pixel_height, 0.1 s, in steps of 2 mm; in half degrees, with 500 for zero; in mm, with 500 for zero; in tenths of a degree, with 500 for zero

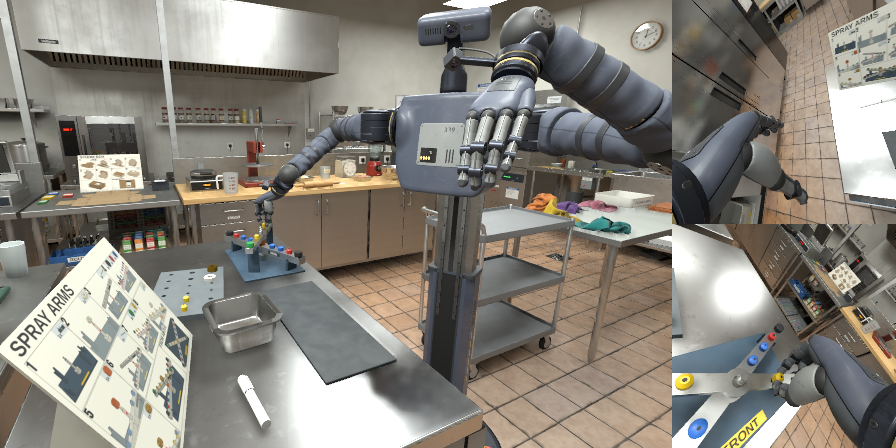R -272 356 1344, -5 100 4, -86 -6 51, 4, tips 16 33 124, 17 58 126, 7 45 63, -10 43 56, -22 42 51. L 205 64 517, 0 100 0, 60 0 80, 96, tips 15 12 123, 21 -106 124, 4 -106 125, -13 -107 122, -28 -104 102. Base. Camera 1392, 0 26 97, 100 -1 0

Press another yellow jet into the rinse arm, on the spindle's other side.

R263223516500500500496t502514495i502485495m500500500r500500500l500500500 B500500500
